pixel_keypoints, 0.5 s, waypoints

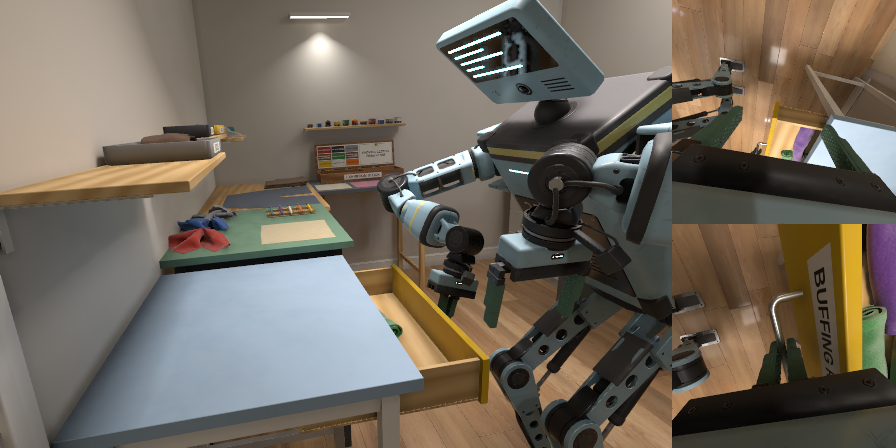R 268 243 981, -23 97 9, -95 -20 -25, 10. L 281 128 569, 0 91 42, -98 8 -17, 110. Base. Camera 1162, -5 -97 -25

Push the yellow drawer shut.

R585585485570653480563649481 L709521500 B500500500
